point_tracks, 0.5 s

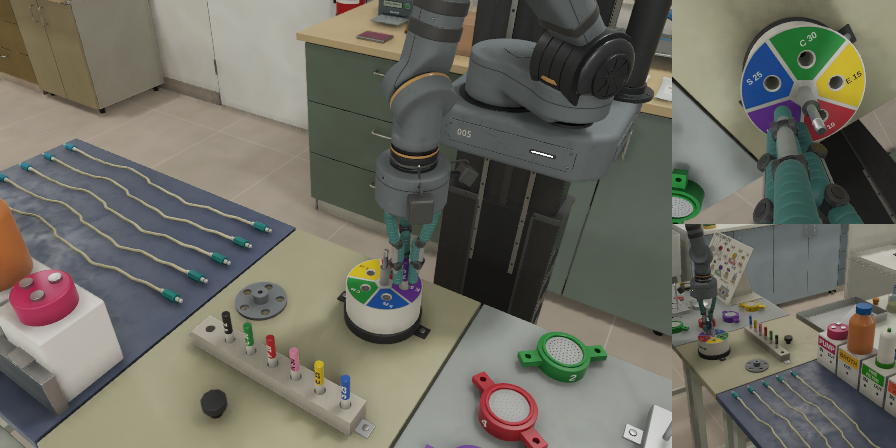R 107 76 841, 2 81 59, -90 -25 37, 11. Camera 657, -1 -81 -59
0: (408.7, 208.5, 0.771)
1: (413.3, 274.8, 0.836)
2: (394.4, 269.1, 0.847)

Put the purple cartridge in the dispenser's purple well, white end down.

0: (408.5, 211.8, 0.775)
1: (411.2, 277.5, 0.840)
2: (394.9, 272.5, 0.850)
